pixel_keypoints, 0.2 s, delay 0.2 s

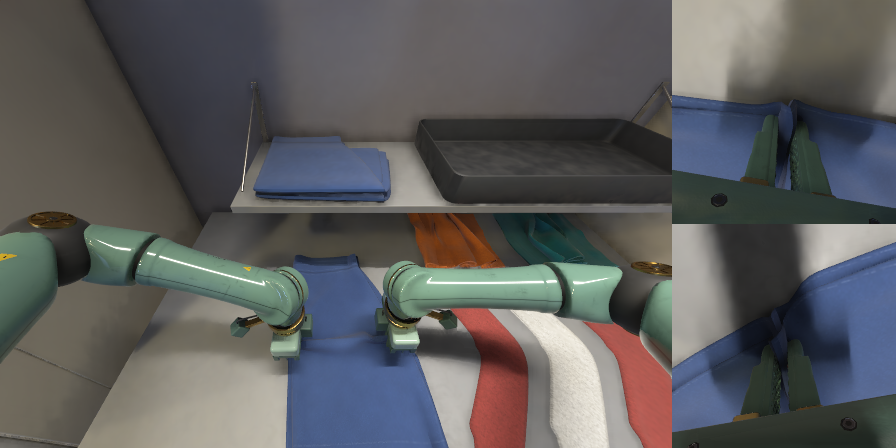R 124 258 547, -1 73 69, 1 69 -73, 8. L -90 267 536, 0 73 68, -1 -68 73, 12. Base. Head 0 43. Camera 579, 0 -73 -68

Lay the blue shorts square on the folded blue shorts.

R565624478554657477556672485 L450634478458665477457682485 B500500500 E499501
